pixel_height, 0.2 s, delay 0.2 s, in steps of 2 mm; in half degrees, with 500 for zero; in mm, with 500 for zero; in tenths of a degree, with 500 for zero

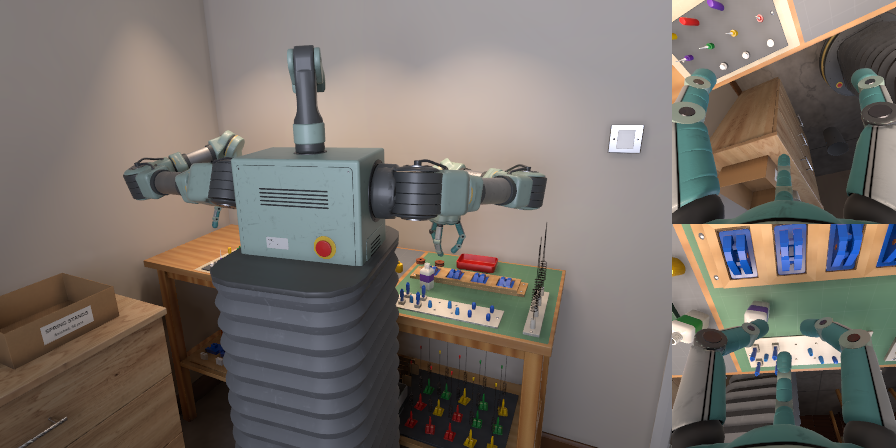R 314 510 1330, 0 100 1, 45 0 -89, 40, tips 0 -28 147, 24 14 146, -24 14 146. L -337 408 1424, 0 100 0, 93 0 -37, 142, tips 0 82 147, 71 -41 147, -71 -41 147. Base. Camera 1446, -1 30 96, 100 5 0

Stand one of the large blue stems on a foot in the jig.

R434257464500430500499t500500500i500500500m500500500 L238218519500500500500 B500500500
